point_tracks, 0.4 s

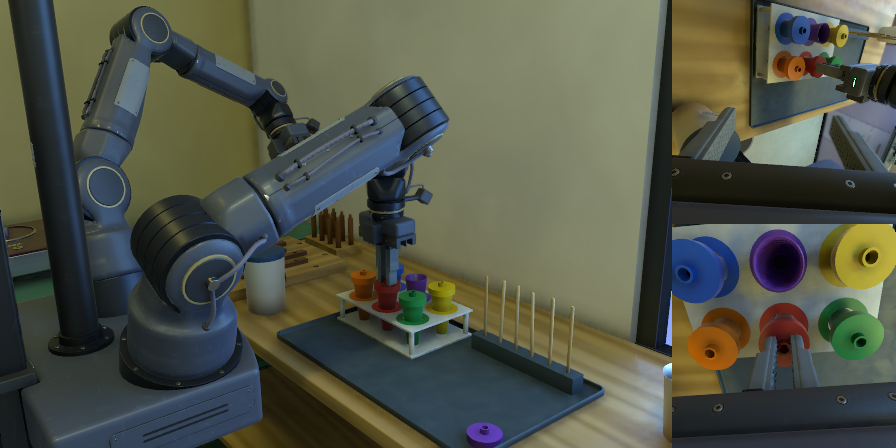R 97 100 1297, 4 96 28, 58 21 -79, 12. L -59 -81 1437, 41 86 -29, 43 -46 -78, 91. Base. Camera 1380, -4 -96 -28
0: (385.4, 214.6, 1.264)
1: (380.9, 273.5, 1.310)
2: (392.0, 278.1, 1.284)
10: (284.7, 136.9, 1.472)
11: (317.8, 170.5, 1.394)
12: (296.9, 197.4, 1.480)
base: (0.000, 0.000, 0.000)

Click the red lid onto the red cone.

0: (384.8, 212.8, 1.263)
1: (382.5, 272.6, 1.304)
2: (389.4, 275.5, 1.288)
10: (284.2, 136.6, 1.471)
11: (317.3, 170.2, 1.393)
12: (296.5, 197.2, 1.480)
